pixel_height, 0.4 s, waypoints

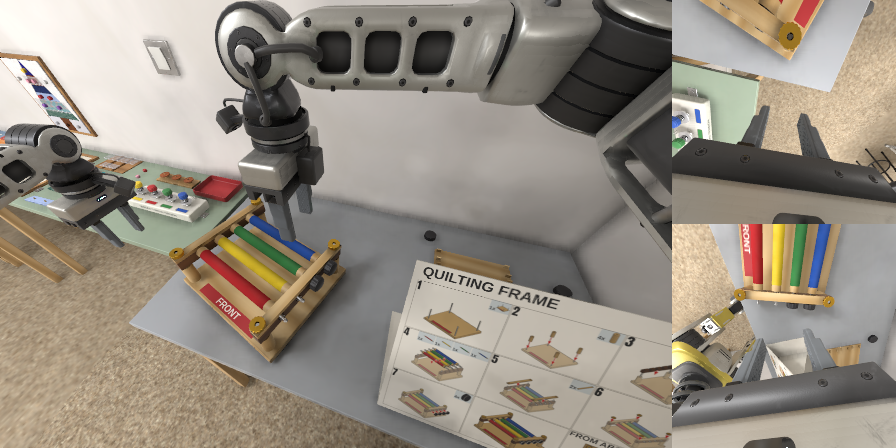R -59 246 257, 4 100 -2, 32 1 95, 52. L -464 385 355, 0 100 0, -31 0 -95, 40. Base. Head 0 45. Camera 561, 0 71 71, 100 0 0

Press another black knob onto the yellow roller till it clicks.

R406211317494500483500 L126233176 B500500500
